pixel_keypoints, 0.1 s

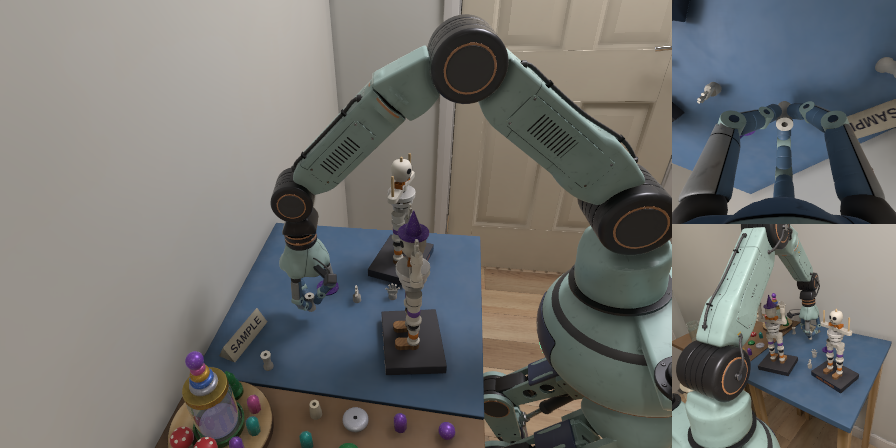R -52 152 975, 8 81 58, -99 12 -3, 10, tips 0 -12 146, 11 6 146, -12 7 146. Base. Camera 1549, -8 -81 -59

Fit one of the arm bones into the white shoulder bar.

R478508488489578488480579489t500504498i495498497m506497497
